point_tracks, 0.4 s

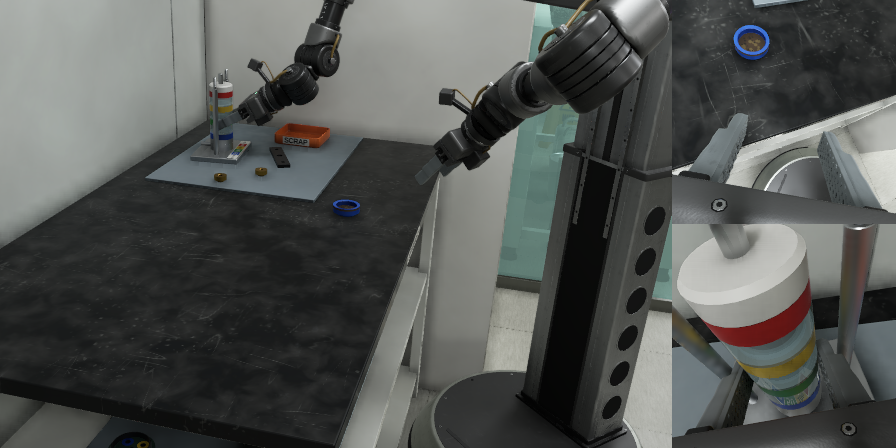R -269 -242 1755, -88 38 28, 13 -38 91, 53. L 184 -96 1390, -50 50 71, 70 -26 67, 62. Base. Camera 1348, 4 -92 -39
0: (264.9, 99.5, 1.721)
1: (217.4, 125.0, 1.722)
2: (225.7, 117.0, 1.788)
10: (473.6, 134.5, 1.305)
11: (446.3, 167.4, 1.417)
12: (419.8, 176.7, 1.362)
base: (0.000, 0.000, 0.000)

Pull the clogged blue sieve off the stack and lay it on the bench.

0: (265.1, 100.5, 1.723)
1: (218.4, 126.0, 1.727)
2: (225.5, 118.9, 1.786)
10: (471.8, 134.3, 1.306)
11: (444.8, 167.3, 1.419)
12: (418.3, 176.6, 1.364)
